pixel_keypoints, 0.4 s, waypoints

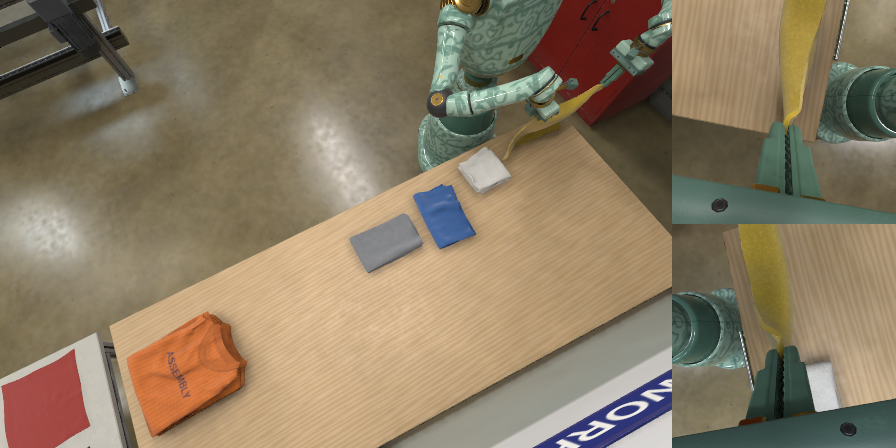R 671 -358 1259, 42 17 89, 43 83 -36, 3. L 909 -478 1284, -25 49 84, -43 -83 36, 2. Base. Camera 2189, -9 -36 -93

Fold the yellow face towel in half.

R706334512703355509706360511 L801263511769306508771310510 B500500500
